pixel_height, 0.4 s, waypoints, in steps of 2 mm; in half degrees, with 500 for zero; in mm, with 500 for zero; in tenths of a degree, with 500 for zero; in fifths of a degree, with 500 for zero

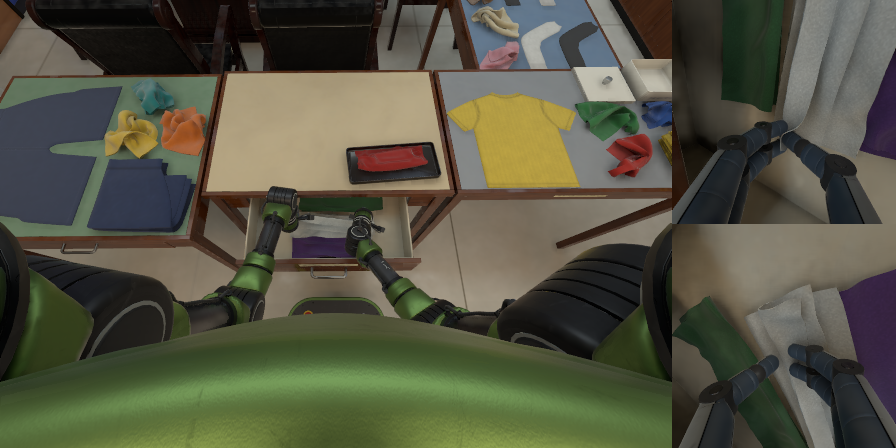R 89 976 390, 0 94 34, -33 32 -89, 10, tips 0 -14 145, 12 13 147, -12 13 146. L -159 949 400, -1 88 47, 0 47 -88, 0, tips 0 6 146, 12 -4 148, -12 -2 148. Base. Head 0 69. Camera 1638, 0 93 36, 100 0 0

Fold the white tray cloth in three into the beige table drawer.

R358221331500500500501t500500500i500500501m500501500 L293217354490500500501t500485493i500512494m500512494 B501500500 E502500
